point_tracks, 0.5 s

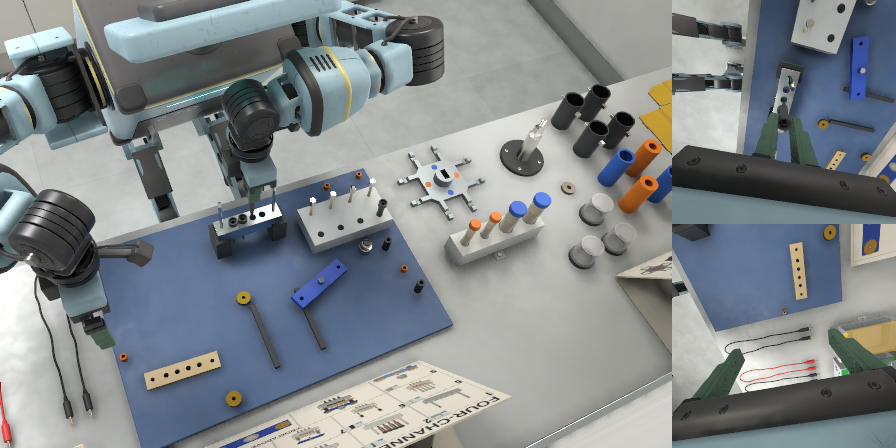R -342 115 856, -10 52 85, 41 80 -44, 110. L -150 -60 1066, -12 52 85, 42 80 -43, 16. Base. Camera 1066, 11 -52 -85
0: (72.9, 264.6, 0.755)
1: (85.1, 265.3, 0.885)
2: (106.2, 343.7, 0.828)
10: (250.2, 147.2, 0.965)
11: (254.2, 197.5, 1.058)
12: (246.9, 181.6, 1.074)
base: (0.000, 0.000, 0.000)

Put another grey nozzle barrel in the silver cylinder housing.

0: (72.8, 264.4, 0.755)
1: (85.1, 265.2, 0.885)
2: (106.1, 343.5, 0.828)
10: (250.9, 154.1, 0.981)
11: (254.4, 202.4, 1.075)
12: (247.8, 188.0, 1.090)
